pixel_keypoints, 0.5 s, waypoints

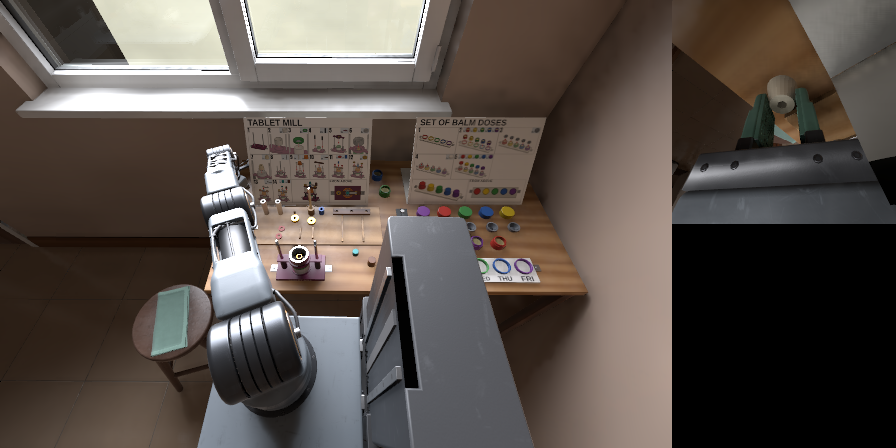R -354 -95 1039, 0 58 82, 89 36 -26, 27. Base. Head -89 54. Camera 1547, 0 -58 -81

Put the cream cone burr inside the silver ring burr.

R390415469397450470406455473 B500500500
